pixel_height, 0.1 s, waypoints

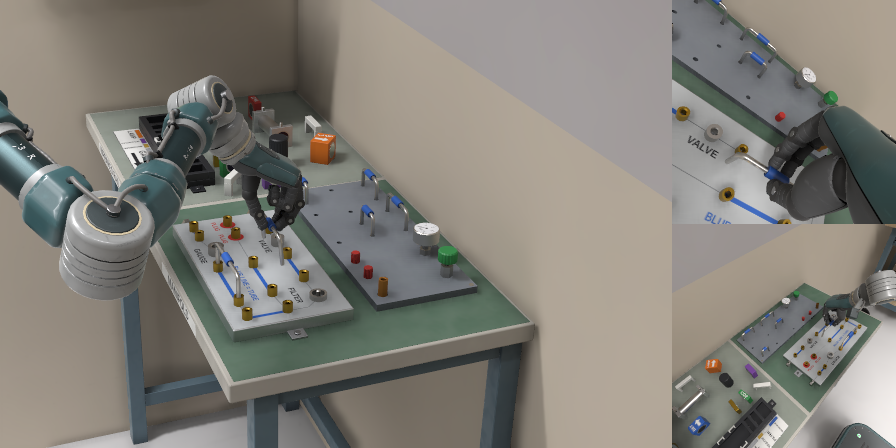R -78 747 1477, 0 100 0, 93 0 37, 7, tips 15 34 124, 23 56 125, 6 56 125, -10 42 56, -22 41 51. Base. Camera 840, 1 45 89, 100 -2 0

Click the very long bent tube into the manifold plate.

R261234084500500499493t501514495i499494498m500493497r500500500l501499501 B500499500
